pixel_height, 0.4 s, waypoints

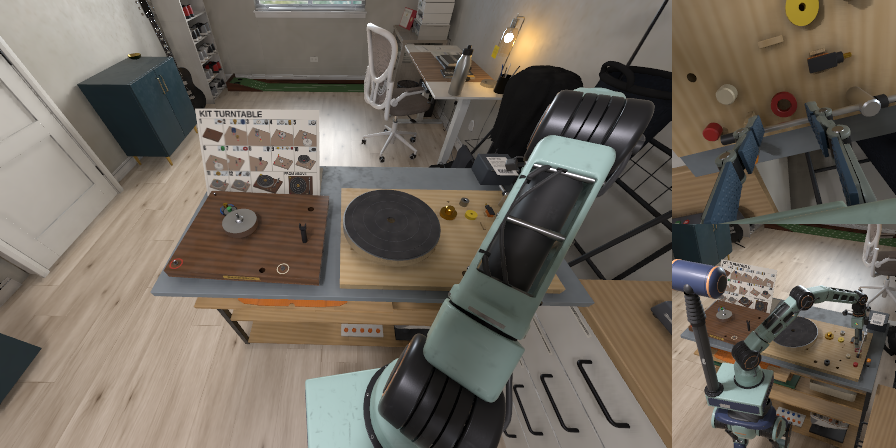R 557 544 537, 13 99 0, 3 0 100, 56. Base. Camera 641, 0 74 67, 100 0 0

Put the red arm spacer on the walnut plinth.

R511223047500500500493
